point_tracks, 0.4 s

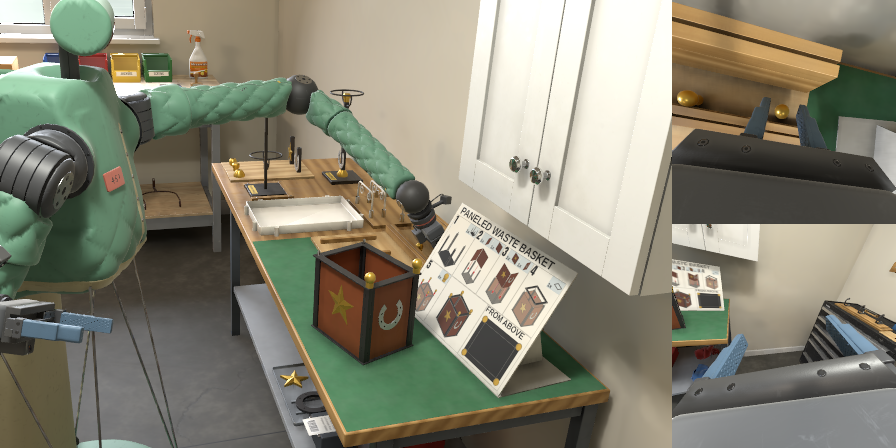R -339 145 946, 99 13 0, 0 -5 -100, 110. L 298 84 1922, 46 75 47, 30 37 -88, 37. Camera 846, 5 -93 -37
0: (2.1, 316.8, 0.947)
1: (104.0, 324.0, 1.011)
2: (70.5, 333.5, 0.882)
10: (424.9, 220.8, 1.865)
11: (446.4, 257.5, 1.897)
12: (437.4, 249.0, 1.947)

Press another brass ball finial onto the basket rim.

0: (2.5, 317.0, 0.947)
1: (104.4, 324.2, 1.011)
2: (70.9, 333.7, 0.882)
10: (423.9, 233.3, 1.876)
11: (445.4, 269.5, 1.908)
12: (436.4, 260.8, 1.958)
